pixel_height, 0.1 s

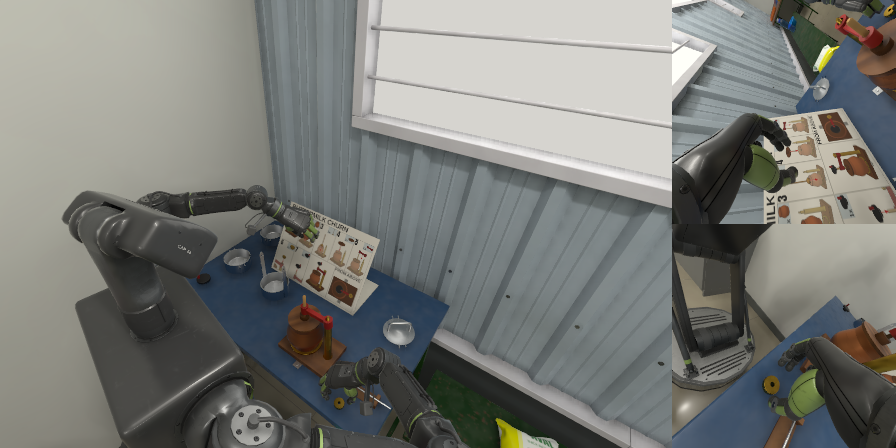R 26 919 452, 0 100 0, -95 0 30, 47, tips 15 16 124, 24 78 126, 7 78 125, -10 40 66, -22 39 59. L -87 681 878, 33 87 38, -88 13 46, 32, tips 15 -23 124, 23 -70 125, 7 -70 126, -10 -40 66, -22 -39 60. Base. Camera 961, 1 58 81, 100 -2 0

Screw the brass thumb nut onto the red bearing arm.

R338396041500500500501t500500500i500500500m500500500r500500500l500500500 L306236280500500500501t500500500i500500500m500499500r500500500l501500500 B500500500
